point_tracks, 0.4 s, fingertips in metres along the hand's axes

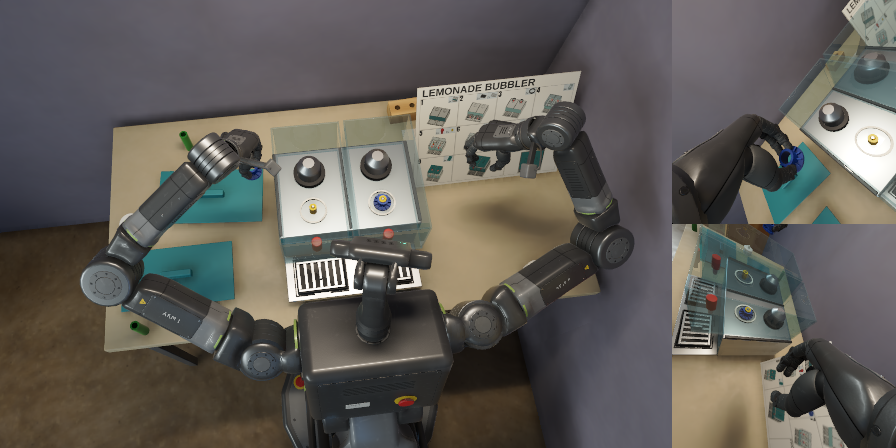R 335 -137 1174, 6 40 92, -88 -41 23, 29, tips 15 25 124, 24 69 126, 7 69 126, -10 40 66, -22 39 59. L -188 -126 1145, -3 42 91, -20 89 -41, 20, tips 15 -28 124, 23 -64 125, 6 -63 125, -10 -42 58, -21 -41 53. Base. Camera 1343, 1 -36 -93
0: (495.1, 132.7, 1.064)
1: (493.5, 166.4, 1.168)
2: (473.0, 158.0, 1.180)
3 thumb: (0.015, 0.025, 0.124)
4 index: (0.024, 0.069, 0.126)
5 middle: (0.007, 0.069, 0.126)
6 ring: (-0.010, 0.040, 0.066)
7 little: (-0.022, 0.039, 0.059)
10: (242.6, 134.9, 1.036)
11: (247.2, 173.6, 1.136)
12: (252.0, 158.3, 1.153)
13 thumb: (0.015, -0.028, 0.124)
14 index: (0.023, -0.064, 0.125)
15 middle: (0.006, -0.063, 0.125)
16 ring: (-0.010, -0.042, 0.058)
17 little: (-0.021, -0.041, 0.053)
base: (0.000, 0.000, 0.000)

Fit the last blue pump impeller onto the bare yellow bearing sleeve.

0: (495.3, 132.7, 1.064)
1: (493.8, 166.4, 1.168)
2: (473.1, 157.9, 1.180)
6 ring: (-0.010, 0.040, 0.065)
7 little: (-0.021, 0.039, 0.059)
10: (288.1, 145.2, 1.024)
11: (288.6, 180.4, 1.128)
12: (292.2, 170.6, 1.138)
13 thumb: (0.014, -0.035, 0.123)
14 index: (0.023, -0.061, 0.124)
15 middle: (0.007, -0.059, 0.124)
16 ring: (-0.010, -0.042, 0.057)
17 little: (-0.021, -0.041, 0.052)
